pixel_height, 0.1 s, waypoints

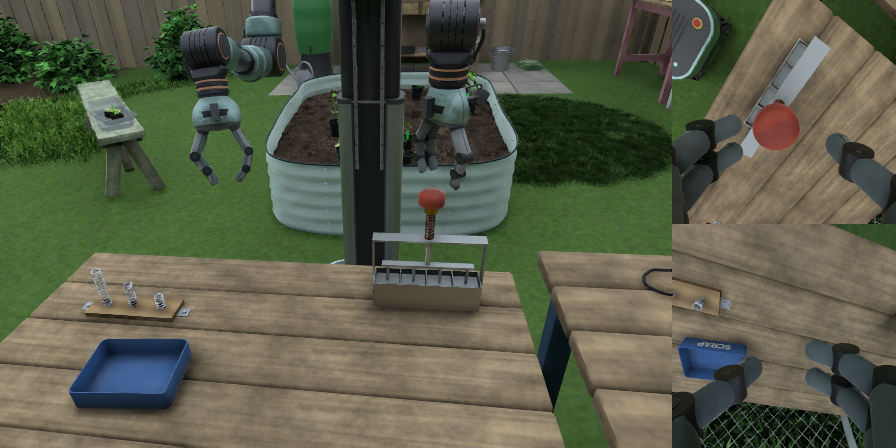R -229 360 819, 7 94 -33, 98 0 21, 31, tips 0 -25 145, 12 24 146, -12 24 146. L 167 330 731, 0 100 0, 40 0 -91, 62, tips 0 40 145, 12 -39 146, -12 -39 146. Base. Camera 618, -2 50 86, 100 4 0

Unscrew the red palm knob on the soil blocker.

R225174257500500500501t500500500i500500500m500500500 L440170287500499500501t500500500i500499500m500499500 B500500500
